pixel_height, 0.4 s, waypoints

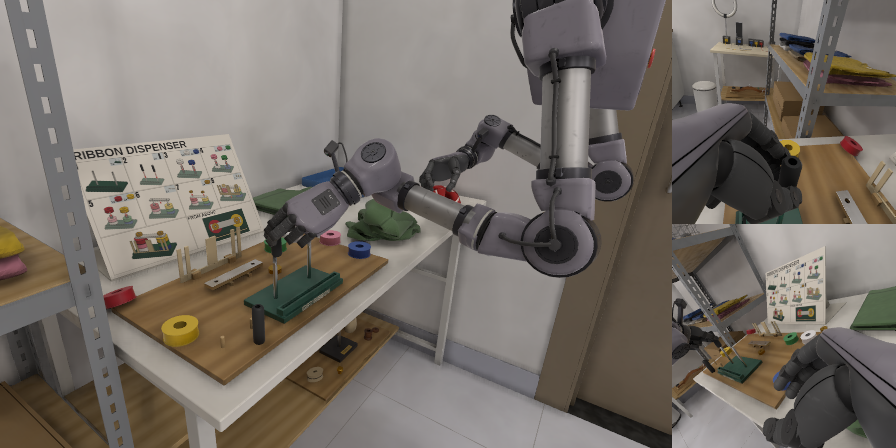R 279 262 993, -22 50 -84, -97 0 25, 29, tips 15 25 125, 22 69 126, 5 69 125, -13 70 122, -33 70 109. L -100 275 670, -61 73 31, 49 5 87, 14, tips 15 -32 125, 22 -60 126, 5 -61 125, -12 -42 58, -27 -39 53. Base. Camera 437, 1 35 94, 100 -3 0

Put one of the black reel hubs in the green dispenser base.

R439185174t500500500i500500500m500499500r500500500l500500500 L276237153500500500486t501491497i500506498m500502499r500501500l500500500 B500500500
